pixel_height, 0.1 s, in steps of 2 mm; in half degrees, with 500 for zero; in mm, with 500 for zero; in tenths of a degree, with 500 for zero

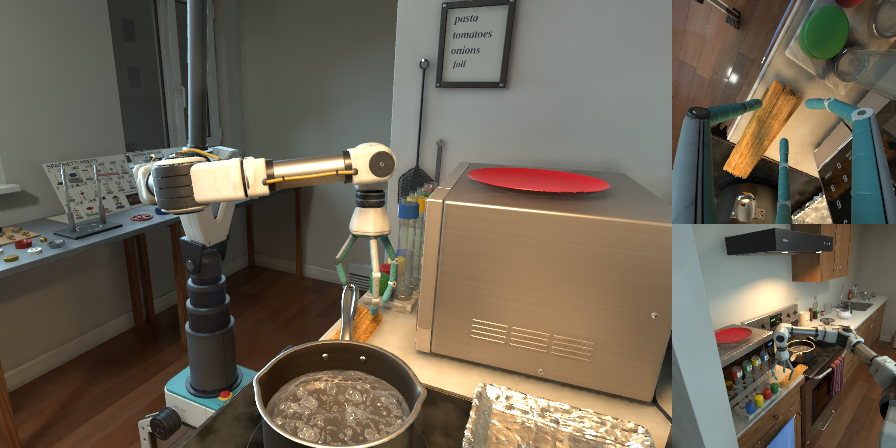R 77 414 813, 2 99 -12, 91 -7 -41, 74, tips 0 -44 200, 37 22 200, -38 22 200. Base. Camera 1384, 0 29 96, 100 -2 0

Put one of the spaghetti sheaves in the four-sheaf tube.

R364304481505499511499t500500500i500500500m499501499 B500500500
